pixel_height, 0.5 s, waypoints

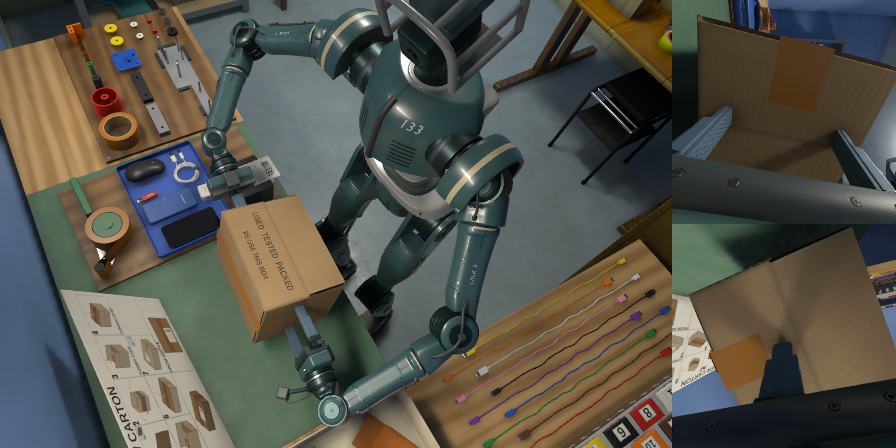R -106 1107 621, 44 31 -84, 89 1 47, 0. L 26 1105 359, -42 1 91, 16 -98 9, 110. Base. Camera 1268, 9 87 49, 99 -11 0

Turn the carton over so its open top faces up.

R244223146499499499500 L291321148511494482499 B500500500
